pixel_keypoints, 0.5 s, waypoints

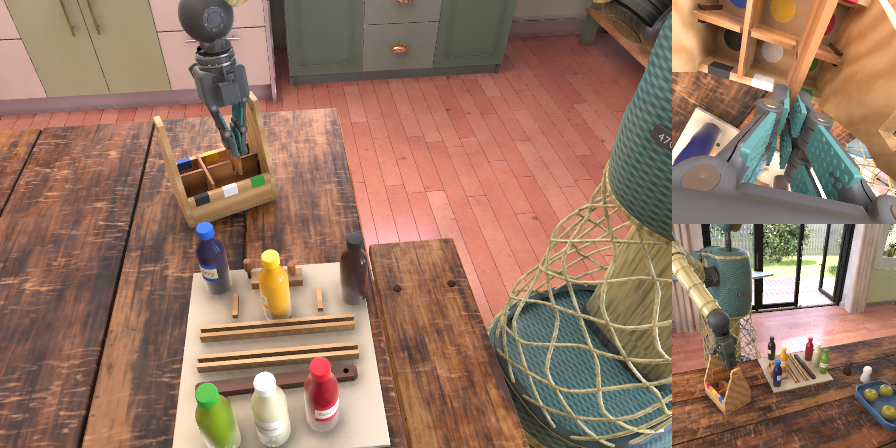R -189 -152 971, 8 80 60, 88 -34 32, 4. Camera 741, 0 -70 -71

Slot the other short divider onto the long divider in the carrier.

R386298518395391514405386512
